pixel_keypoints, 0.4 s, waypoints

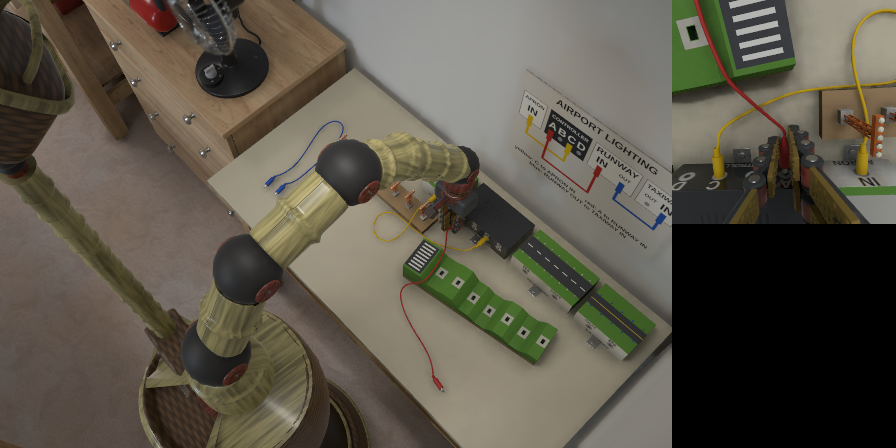R 291 1 1697, 9 46 88, -67 -63 40, 10. Base. Camera 1571, -8 -45 -89

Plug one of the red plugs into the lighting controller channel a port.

R622458500621497501615490499 B500500500
